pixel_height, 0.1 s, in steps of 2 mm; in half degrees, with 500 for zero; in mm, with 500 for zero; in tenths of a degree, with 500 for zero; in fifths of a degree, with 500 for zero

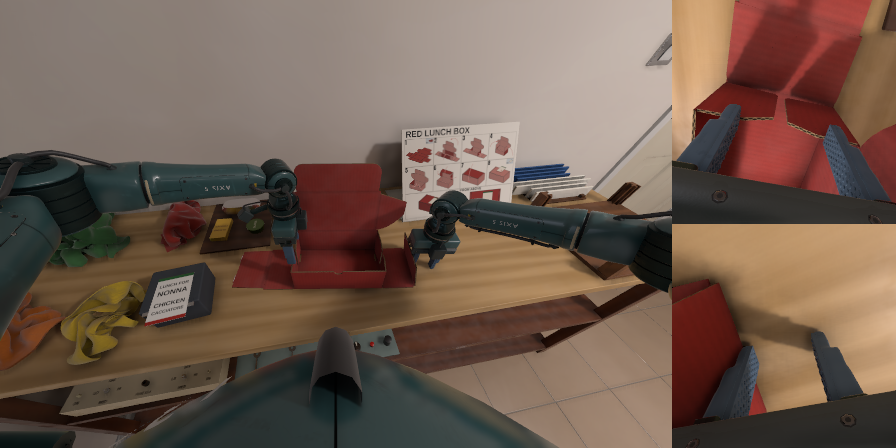R 245 525 384, -3 100 0, 100 3 1, 47. L -113 448 382, 1 100 0, -3 0 100, 72. Base. Head 0 44. Camera 1340, 0 69 72, 100 0 0

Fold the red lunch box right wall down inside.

R420260413500499508501 L292250438496500500501 B500500500
